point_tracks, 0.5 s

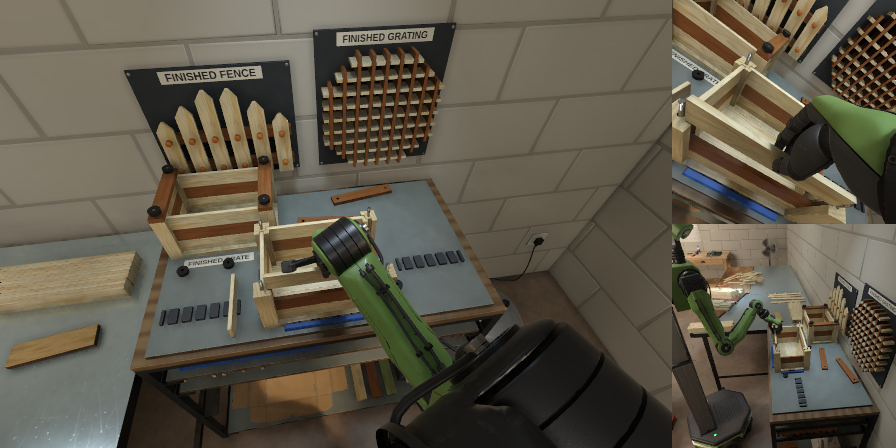R -23 95 681, 0 69 72, -16 -71 69, 5, tips 15 37 125, 24 56 125, 6 57 125, -10 43 56. Base. Head -35 47. Camera 1616, 0 -68 -73
0: (322.2, 229.1, 0.595)
1: (324.9, 272.3, 0.673)
2: (323.3, 262.9, 0.690)
3: (0.015, 0.037, 0.125)
4: (0.024, 0.056, 0.125)
5: (0.006, 0.057, 0.125)
6: (-0.010, 0.043, 0.056)
base: (0.000, 0.000, 0.000)
head: (-0.614, 0.819)

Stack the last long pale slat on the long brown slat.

0: (322.2, 230.5, 0.599)
1: (324.7, 272.2, 0.679)
2: (323.4, 264.7, 0.693)
3: (0.017, 0.050, 0.121)
4: (0.022, 0.049, 0.123)
5: (0.006, 0.052, 0.123)
